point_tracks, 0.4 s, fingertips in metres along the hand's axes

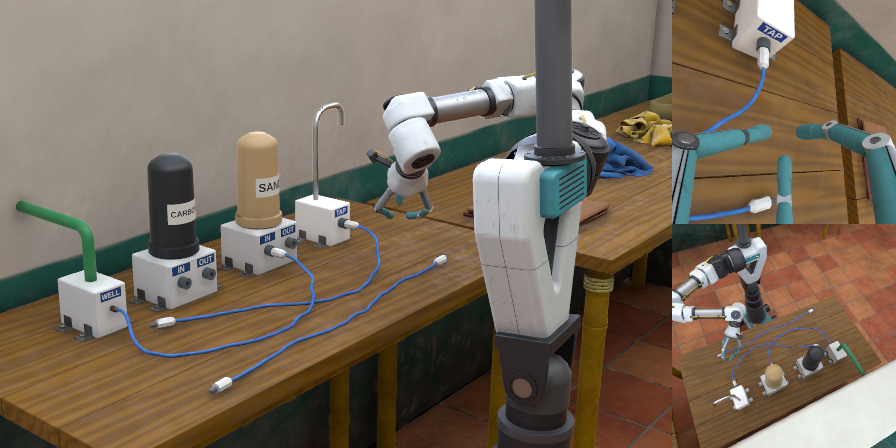R 137 -30 2150, -4 40 91, 86 -45 24, 30, tips 0 -22 200, 18 10 200, -18 11 200. Camera 758, 0 -95 -31
0: (404.9, 184.4, 2.041)
1: (389.0, 214.2, 2.145)
2: (408.8, 203.8, 2.156)
3 thumb: (0.000, -0.022, 0.200)
4 index: (0.018, 0.010, 0.200)
5 middle: (-0.018, 0.011, 0.200)

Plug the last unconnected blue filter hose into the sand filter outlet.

0: (408.8, 197.9, 2.015)
1: (406.5, 228.2, 2.121)
2: (428.6, 219.7, 2.119)
4 index: (0.018, 0.010, 0.199)
5 middle: (-0.018, 0.011, 0.199)
